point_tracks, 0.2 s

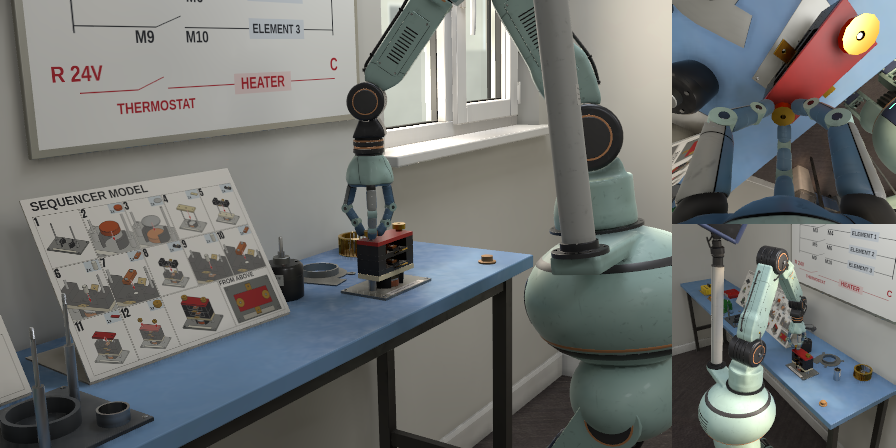R 69 11 1591, 4 98 19, 87 6 -48, 25, tips 0 -21 147, 17 9 148, -18 11 147. Base. Camera 445, -4 -98 -19
0: (368.3, 168.1, 1.568)
1: (360.2, 227.9, 1.602)
2: (380.4, 229.3, 1.580)
3: (0.000, -0.021, 0.147)
4: (0.017, 0.009, 0.148)
5: (-0.018, 0.011, 0.147)
base: (0.000, 0.000, 0.000)

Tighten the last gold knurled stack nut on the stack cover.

0: (368.2, 168.1, 1.568)
1: (366.3, 227.7, 1.602)
2: (374.3, 229.7, 1.580)
3: (0.000, -0.008, 0.141)
4: (0.002, 0.002, 0.138)
5: (-0.004, 0.002, 0.139)
